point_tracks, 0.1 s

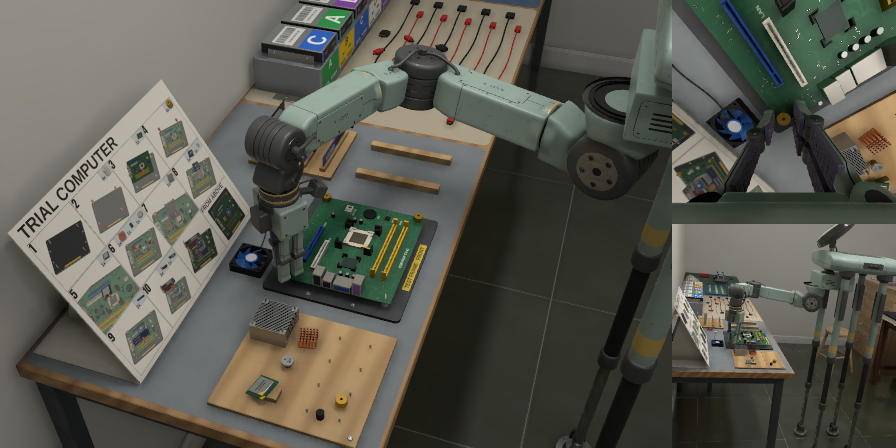R -87 66 1299, 1 75 66, 58 53 -61, 23. Base. Camera 936, -1 -76 -65
0: (279.5, 207.9, 1.220)
1: (276.7, 255.3, 1.312)
2: (290.6, 269.8, 1.285)
base: (0.000, 0.000, 0.000)

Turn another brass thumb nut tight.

0: (279.5, 207.9, 1.219)
1: (280.3, 259.1, 1.305)
2: (286.9, 265.8, 1.292)
